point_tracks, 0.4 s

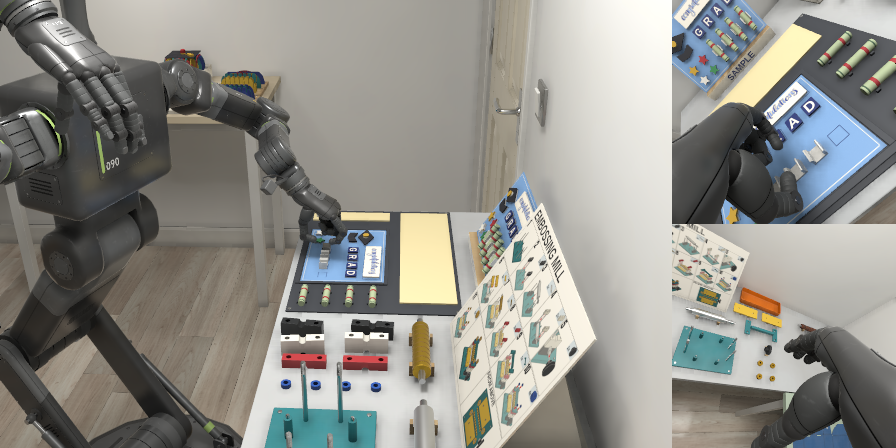R -287 -112 910, 2 90 44, 89 18 -41, 96, tips 15 -12 123, 21 106 124, 4 106 125, -13 107 122, -28 104 102. L -29 46 1685, 3 90 44, -96 -9 25, 15, tips 17 -26 106, 17 -68 108, 7 -44 74, -10 -40 66, -22 -39 59. Base. Camera 818, -2 -90 -44
0: (80.3, 30.1, 0.857)
1: (61.2, 124.2, 0.934)
2: (134.6, 137.1, 0.886)
3: (0.015, -0.012, 0.123)
4: (0.021, 0.106, 0.124)
5: (0.004, 0.106, 0.125)
6: (-0.013, 0.107, 0.122)
7: (-0.028, 0.104, 0.102)
10: (319.9, 194.6, 1.632)
11: (314.5, 242.8, 1.690)
12: (329.6, 244.3, 1.681)
13: (0.017, -0.026, 0.106)
14: (0.017, -0.068, 0.108)
15: (0.007, -0.044, 0.074)
16: (-0.010, -0.040, 0.066)
17: (-0.022, -0.039, 0.059)
base: (0.000, 0.000, 0.000)

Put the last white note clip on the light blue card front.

0: (80.4, 29.4, 0.858)
1: (61.3, 123.6, 0.934)
2: (134.5, 136.3, 0.887)
10: (316.8, 183.9, 1.680)
11: (312.6, 230.2, 1.742)
12: (325.1, 233.9, 1.723)
13: (0.017, -0.026, 0.107)
17: (-0.021, -0.039, 0.060)
